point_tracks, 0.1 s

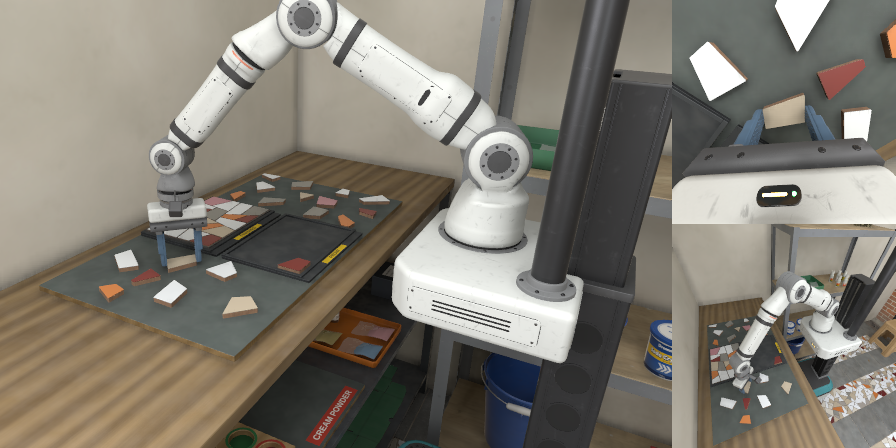R -325 70 1159, -3 91 40, -94 11 -33, 59. Base. Camera 573, 4 -91 -40
0: (175.6, 203.0, 1.111)
1: (199.4, 253.8, 1.172)
2: (160.7, 258.6, 1.147)
base: (0.000, 0.000, 0.000)

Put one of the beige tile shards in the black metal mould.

0: (175.5, 201.7, 1.110)
1: (197.5, 252.9, 1.170)
2: (162.4, 257.2, 1.147)
